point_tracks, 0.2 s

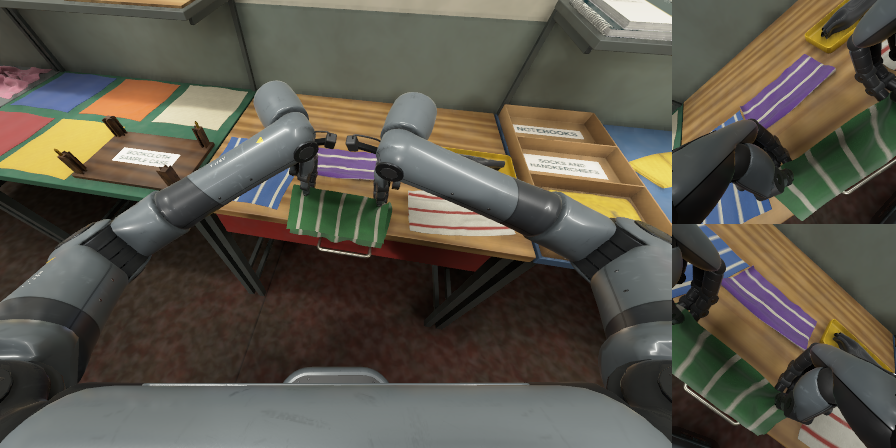R 103 -57 599, -6 83 55, 15 -54 83, 0, tips 17 43 122, 24 57 124, 6 54 123, -14 42 56. L -72 -84 620, -6 83 56, -16 54 -82, 0, tips 18 -43 122, 25 -59 125, 6 -55 124, -14 -43 57. Base. Head 0 55. Camera 1306, 0 -57 -82
0: (387.9, 148.1, 0.533)
1: (378.9, 200.8, 0.591)
2: (378.9, 196.9, 0.608)
3: (0.017, 0.043, 0.122)
4: (0.024, 0.057, 0.124)
5: (0.006, 0.054, 0.123)
6: (-0.014, 0.042, 0.056)
10: (305.2, 138.6, 0.553)
11: (304.3, 190.4, 0.611)
12: (306.4, 186.8, 0.628)
13: (0.018, -0.043, 0.122)
14: (0.025, -0.059, 0.125)
15: (0.006, -0.055, 0.124)
16: (-0.014, -0.043, 0.057)
base: (0.000, 0.000, 0.000)
head: (-0.001, 0.959)

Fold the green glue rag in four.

0: (387.8, 145.4, 0.553)
1: (378.9, 197.2, 0.608)
2: (378.9, 193.7, 0.625)
3: (0.019, 0.056, 0.116)
4: (0.023, 0.048, 0.121)
5: (0.006, 0.049, 0.121)
6: (-0.013, 0.042, 0.057)
10: (308.0, 136.6, 0.572)
11: (306.3, 187.4, 0.627)
12: (308.3, 184.2, 0.644)
13: (0.019, -0.056, 0.116)
14: (0.024, -0.049, 0.121)
15: (0.006, -0.049, 0.120)
16: (-0.013, -0.043, 0.057)
